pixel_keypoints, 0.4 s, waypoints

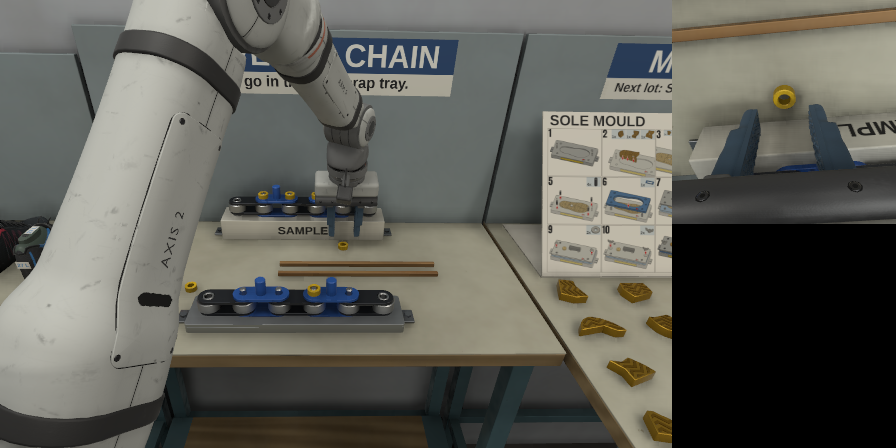R 16 10 810, -3 77 64, -100 -1 -3, 37. Camera 457, 2 -87 -50

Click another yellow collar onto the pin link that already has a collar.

R508452518511525516500525517
